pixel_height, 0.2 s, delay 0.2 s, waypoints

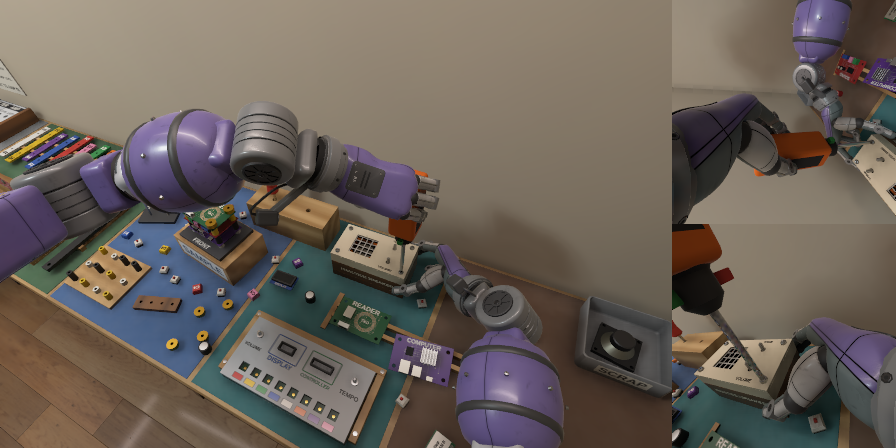R 86 593 417, -75 59 30, 36 -1 93, 79, tips 16 1 124, 23 96 126, 5 95 126, -11 43 55. L 66 382 387, 40 71 59, -84 3 54, 36, tips 13 -25 127, 23 -77 129, 2 -76 131, -17 -75 126. Base. Camera 630, -5 74 68, 100 7 0

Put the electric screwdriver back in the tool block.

R404270038500499500517t500489500i500510499m501510500r500499505 L403196260501484499485t495460485i499514499m502516496r503517496 B500500500
